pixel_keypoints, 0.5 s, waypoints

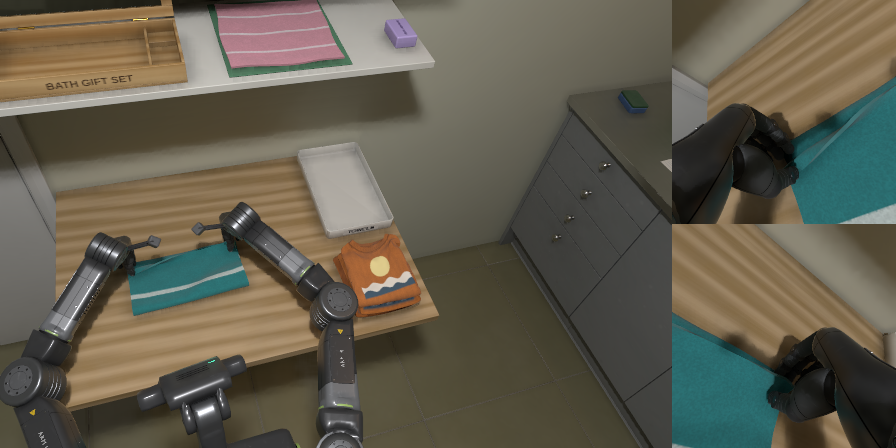R -297 52 1486, -12 68 72, -31 -72 62, 15, tips 15 30 125, 20 60 125, 5 61 125, -12 60 122, -28 61 109. L -540 114 1409, -2 66 75, 35 71 -61, 15, tips 14 -32 125, 21 -61 125, 4 -61 126, -13 -61 121, -28 -63 109. Base. Camera 1244, 9 -63 -77

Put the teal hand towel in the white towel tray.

R391480502394534501391513507t500494499i500510500m499508500r500511500l500511500 L283517502297570501294547507t500508500i500491500m500492500r500491500l500490500
